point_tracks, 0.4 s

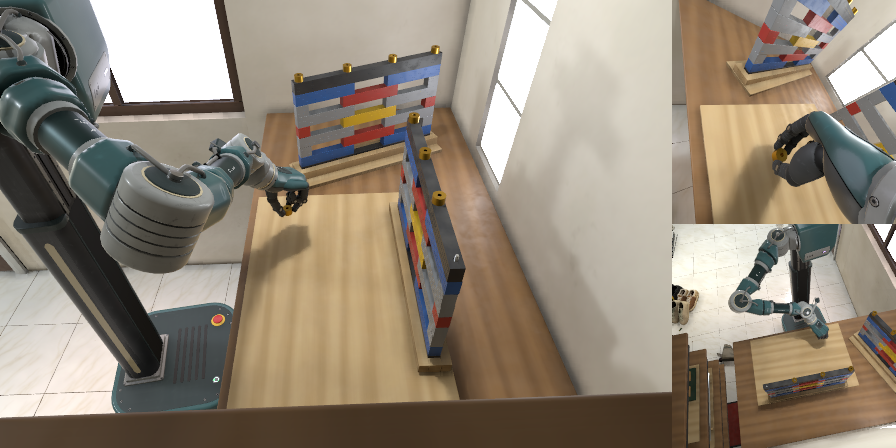R -109 -37 967, 3 72 69, 69 -52 51, 13, tips 15 30 124, 25 58 126, 6 59 125, -9 40 61, -20 39 55. Base. Camera 743, -2 -72 -70
0: (280.3, 163.2, 0.884)
1: (280.9, 210.3, 0.958)
2: (291.9, 203.0, 0.975)
3: (0.015, 0.030, 0.124)
4: (0.025, 0.058, 0.126)
5: (0.006, 0.059, 0.125)
6: (-0.009, 0.040, 0.061)
7: (-0.020, 0.039, 0.055)
base: (0.000, 0.000, 0.000)

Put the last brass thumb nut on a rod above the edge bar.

0: (304.6, 163.0, 0.792)
1: (305.4, 213.4, 0.871)
2: (312.3, 208.4, 0.881)
3: (0.017, 0.043, 0.121)
4: (0.022, 0.049, 0.123)
5: (0.005, 0.054, 0.123)
6: (-0.010, 0.041, 0.058)
7: (-0.020, 0.039, 0.053)
base: (0.000, 0.000, 0.001)
